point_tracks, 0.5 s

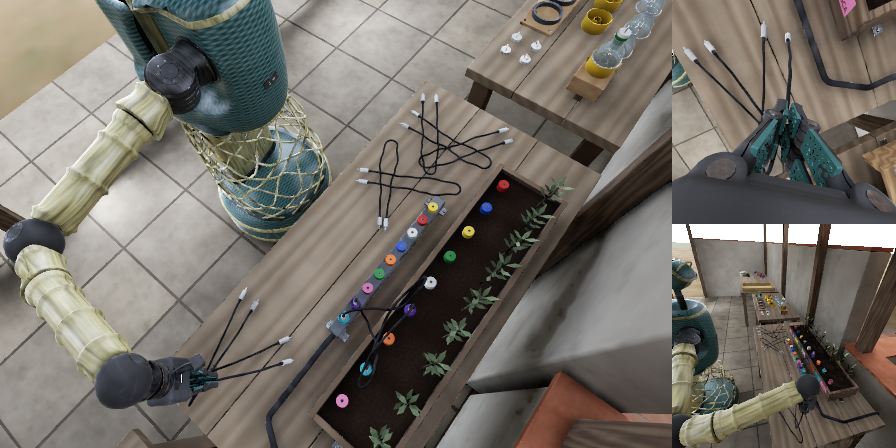R -287 343 887, 29 35 89, 17 89 -41, 5. Camera 1100, -5 -41 -91
0: (166.8, 380.3, 0.780)
1: (202.7, 375.0, 0.892)
2: (203.2, 387.0, 0.882)

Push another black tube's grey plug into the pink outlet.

0: (155.7, 371.3, 0.686)
1: (197.4, 367.8, 0.797)
2: (197.8, 378.6, 0.789)
